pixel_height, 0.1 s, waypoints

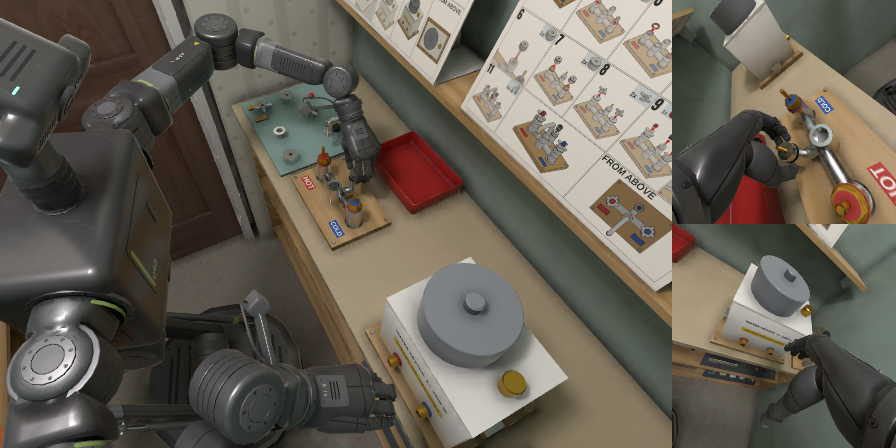R -4 598 114, 0 100 0, 99 0 17, 96, tips 15 -12 123, 21 106 124, 4 106 125, -13 107 122, -28 104 102. L 34 742 672, -1 100 0, -46 -1 89, 35, tips 15 -22 125, 24 -72 125, 6 -72 125, -10 -41 64, -21 -39 59. Base. Camera 834, -2 82 57, 100 2 0

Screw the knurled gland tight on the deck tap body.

R341397237500500500500t500500500 L354171094500441499499t500501500i500499500m500500500r500500501l500500500 B500500500
